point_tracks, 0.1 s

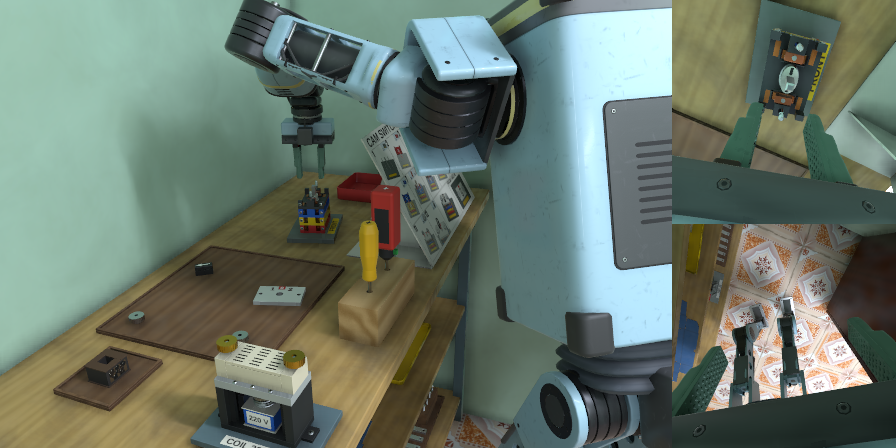R 508 -231 1168, 4 92 40, 98 -11 15, 110. L -58 -117 1335, 3 91 41, 99 2 -13, 38. Base. Camera 572, -4 -92 -39
0: (599.7, 43.6, 1.121)
1: (561.1, 109.1, 1.158)
2: (621.2, 103.8, 1.178)
10: (306.6, 119.4, 1.286)
11: (322.2, 171.7, 1.331)
12: (296.8, 171.4, 1.339)
base: (0.000, 0.000, 0.000)

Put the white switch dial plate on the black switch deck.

0: (599.6, 43.6, 1.120)
1: (561.0, 109.1, 1.158)
2: (621.1, 103.8, 1.178)
10: (300.9, 130.1, 1.242)
11: (319.9, 183.9, 1.286)
12: (287.8, 183.5, 1.295)
